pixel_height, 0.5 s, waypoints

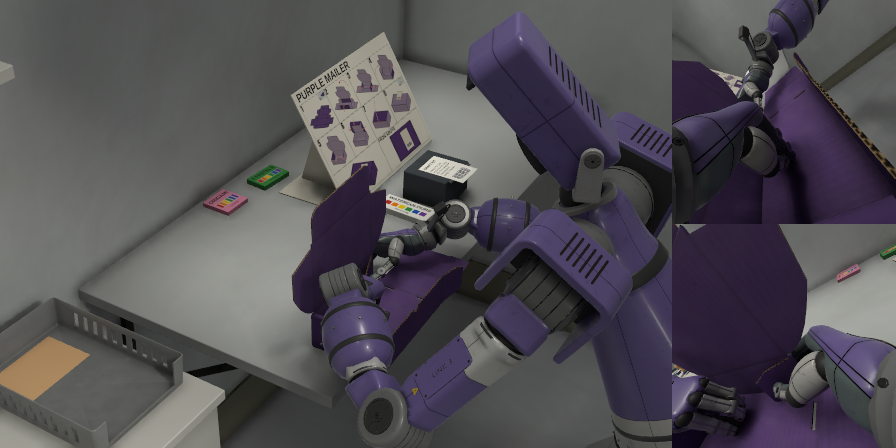R 63 1232 1714, -45 38 -81, -86 4 50, 13, tips 16 36 122, 21 63 125, 4 65 124, -13 64 122. L 56 1256 1595, -6 98 19, -42 15 -89, 0, tips 11 -44 122, 23 -47 124, 3 -53 125, -13 -51 122. Base. Camera 1273, 0 54 84, 100 0 0

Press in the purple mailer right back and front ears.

R376268041501507500533t499476502i500516500m500512501r500513499 L366328003498500500500t501500500i502495502m500502499r500500500 B500500500
